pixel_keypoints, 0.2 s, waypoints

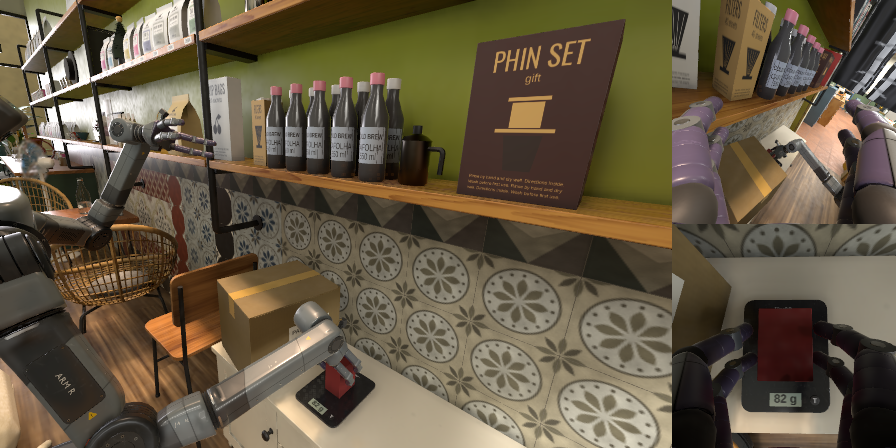R 12 452 951, 28 75 60, 77 20 -61, 76, tips 22 -48 176, 22 47 176, -22 47 176, -22 -47 176. L -461 -276 989, 97 15 -16, -15 -10 -98, 151, tips 22 88 176, 22 -88 176, -22 -88 176, -22 88 176. Camera 789, 3 -96 -27

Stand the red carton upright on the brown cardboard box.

R492684503491701503515724503t500500500i500501500m500501500r500499500 L328368500
